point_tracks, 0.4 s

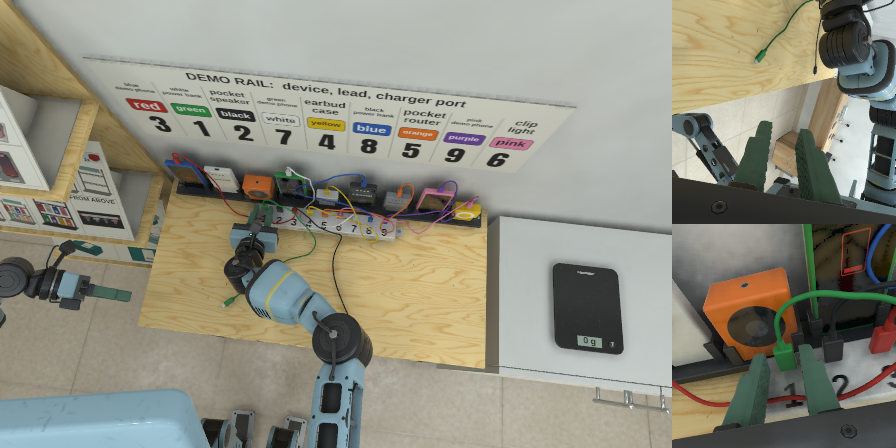R -191 -34 1134, 11 -72 68, 99 11 -4, 27. L -462 158 943, 86 26 45, 50 -20 -84, 22. Base. Camera 1123, 0 -30 -95
0: (251.4, 244.4, 1.052)
1: (253.6, 209.0, 1.135)
2: (271.2, 210.9, 1.133)
10: (60.8, 284.4, 0.890)
11: (124.3, 294.7, 0.926)
12: (122.6, 295.7, 0.961)
base: (0.000, 0.000, 0.000)

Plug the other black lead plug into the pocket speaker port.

0: (249.4, 254.1, 1.036)
1: (251.9, 217.6, 1.119)
2: (269.7, 219.6, 1.117)
10: (61.1, 284.4, 0.890)
11: (124.5, 294.6, 0.926)
12: (122.8, 295.7, 0.962)
